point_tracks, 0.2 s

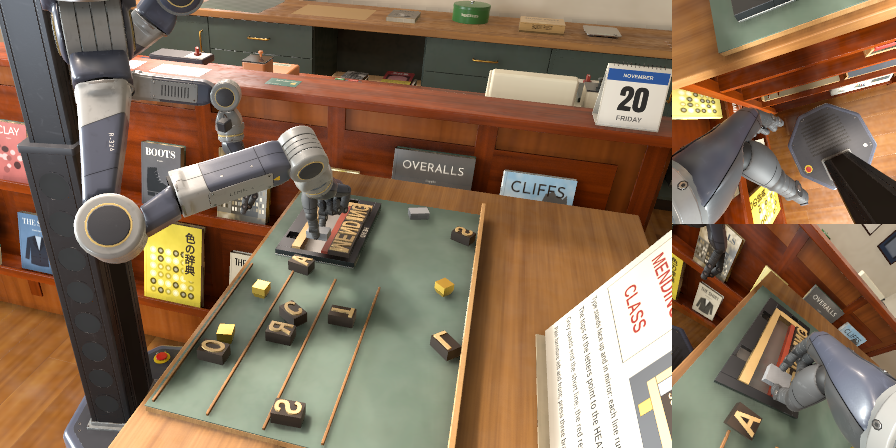R -32 6 1117, 0 85 53, 32 -50 80, 11, tips 15 28 124, 16 64 125, 7 44 64, -10 41 57, -21 41 52. L -268 -65 1383, -56 79 25, -83 -50 -27, 96, tips 15 12 123, 21 -106 124, 4 -106 125, -13 -107 122, -28 -104 102. Base. Camera 645, 3 -86 -51
0: (317.8, 170.2, 1.053)
1: (315.7, 230.4, 1.105)
2: (321.3, 222.1, 1.130)
3: (0.015, 0.028, 0.124)
4: (0.016, 0.064, 0.125)
5: (0.007, 0.044, 0.064)
6: (-0.010, 0.041, 0.057)
7: (-0.021, 0.041, 0.052)
10: (248.5, 154.0, 1.353)
11: (200.4, 183.0, 1.367)
12: (243.3, 207.9, 1.399)
13: (0.015, 0.012, 0.123)
14: (0.021, -0.106, 0.124)
15: (0.004, -0.106, 0.125)
16: (-0.013, -0.107, 0.122)
17: (-0.028, -0.104, 0.102)
base: (0.000, 0.000, 0.000)

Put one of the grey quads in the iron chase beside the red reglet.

0: (312.6, 174.2, 1.056)
1: (310.8, 232.5, 1.112)
2: (313.9, 227.1, 1.128)
3: (0.016, 0.038, 0.122)
4: (0.017, 0.055, 0.123)
5: (0.007, 0.045, 0.063)
6: (-0.010, 0.042, 0.057)
7: (-0.021, 0.040, 0.052)
10: (248.5, 154.0, 1.353)
11: (200.5, 183.0, 1.368)
12: (243.4, 207.9, 1.399)
